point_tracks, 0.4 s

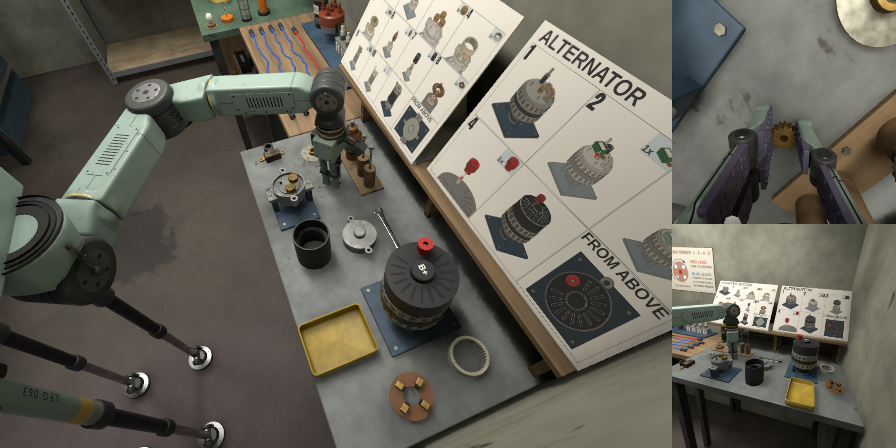R -6 -122 884, 4 57 82, 46 -74 49, 20. Base. Camera 679, -4 -57 -82
0: (330.7, 139.4, 0.785)
1: (329.2, 180.6, 0.874)
2: (336.4, 170.3, 0.893)
base: (0.000, 0.000, 0.000)

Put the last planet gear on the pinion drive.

0: (327.3, 128.2, 0.754)
1: (327.0, 170.9, 0.845)
2: (332.9, 162.6, 0.860)
